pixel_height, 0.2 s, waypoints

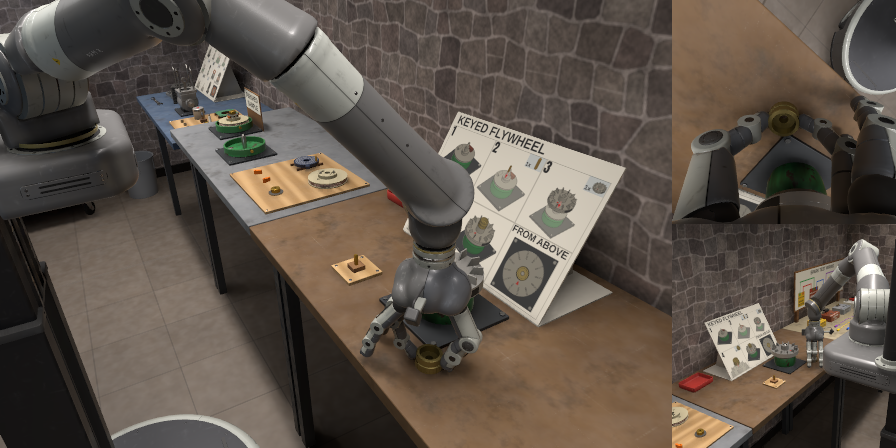R 115 574 631, -1 100 0, -87 -1 48, 36, tips 0 -31 175, 30 95 176, 0 28 178, -30 95 176. Base. Camera 606, -3 47 88, 100 6 0

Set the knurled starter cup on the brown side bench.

R429354026500500499486t500513495i500499500m500479492r500499500 B500500500
